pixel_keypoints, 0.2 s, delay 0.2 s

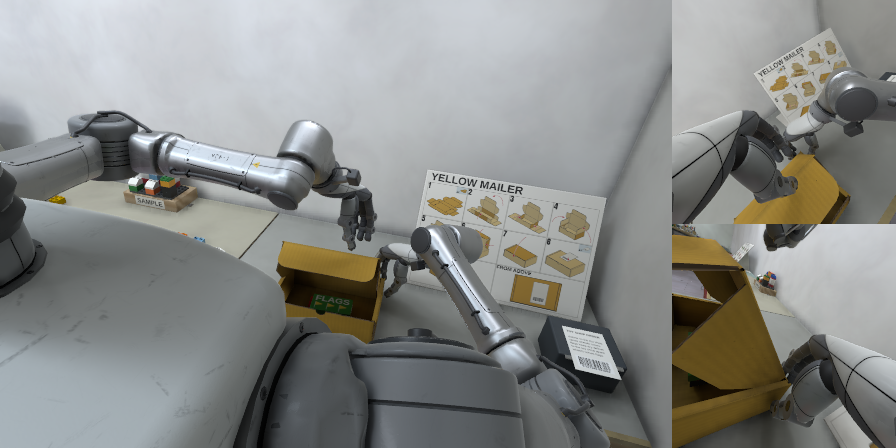R 110 146 927, -30 81 50, -51 -58 63, 30, tips 15 28 134, 25 74 135, 7 74 135, -11 74 132. L 45 29 782, 10 92 37, -55 36 -75, 30, tips 15 -28 134, 25 -73 135, 7 -74 136, -11 -74 131. Base. Camera 1437, 6 -86 -50

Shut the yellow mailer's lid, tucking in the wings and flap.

R564531500550598503540580498t500500500i500500500m500500500 L511468467511556495526531498t499506500i500494501m500494500r500494500 B500500500
